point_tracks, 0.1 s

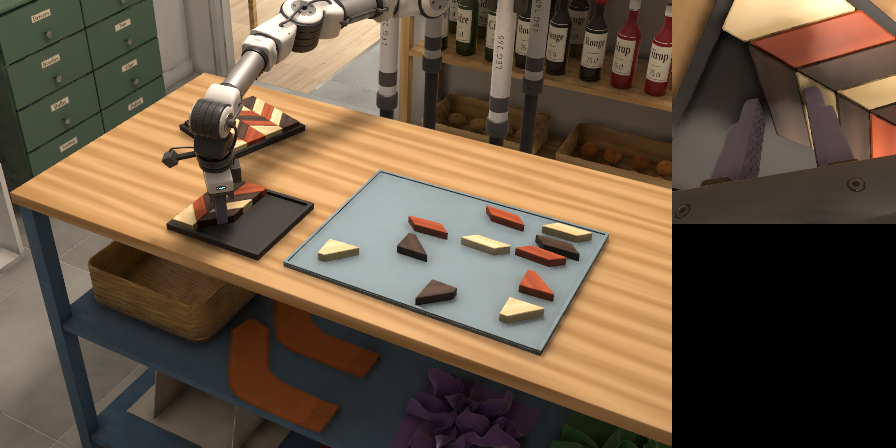R -228 -26 1769, -2 73 68, -25 -66 71, 31. Base. Camera 1009, -2 -82 -56
0: (214.8, 162.5, 1.687)
1: (221.5, 218.3, 1.751)
2: (217.4, 201.4, 1.787)
base: (0.000, 0.000, 0.000)

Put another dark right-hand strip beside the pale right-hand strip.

0: (214.4, 156.9, 1.680)
1: (221.5, 214.3, 1.741)
2: (216.9, 195.2, 1.782)
